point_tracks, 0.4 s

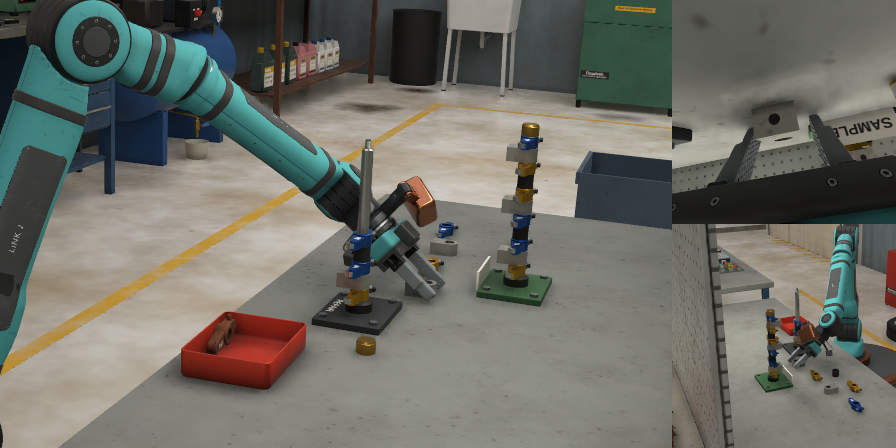R 164 106 1900, 69 72 -7, 34 -24 91, 58. Camera 615, 5 -96 -26
0: (382.5, 234.5, 1.909)
1: (425.2, 292.3, 1.865)
2: (437.4, 279.1, 1.936)

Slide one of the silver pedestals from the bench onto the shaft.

0: (382.7, 234.1, 1.909)
1: (428.1, 289.0, 1.881)
2: (434.7, 281.8, 1.920)
